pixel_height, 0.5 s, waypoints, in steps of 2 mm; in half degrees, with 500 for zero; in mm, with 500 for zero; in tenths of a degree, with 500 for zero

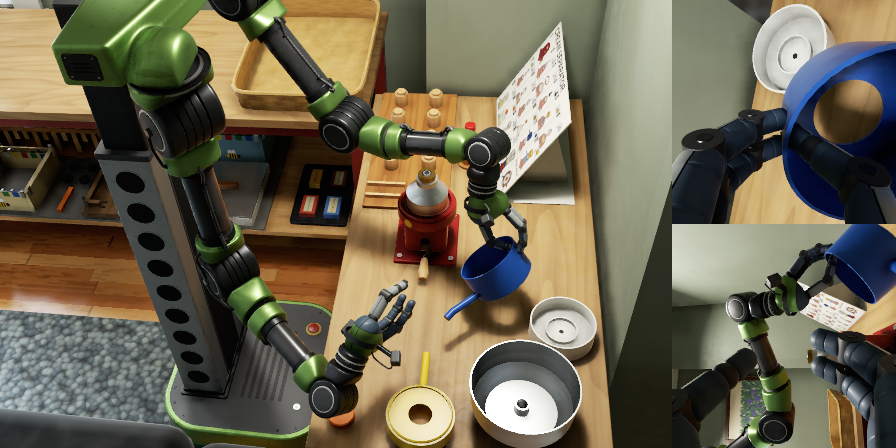R 27 1212 973, 66 -12 74, 8 99 9, 40, tips 0 -29 145, 12 28 146, -12 28 147. L 277 1282 1145, 53 76 -37, -82 57 0, 0, tips 0 6 145, 12 -4 145, -12 -4 146. Base. Camera 2190, -6 72 70, 100 9 0

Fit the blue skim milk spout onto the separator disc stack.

R402295489500500500501t500500500i500500500m500500500 L497241450496443544500t500475486i500521487m500526483 B500500500
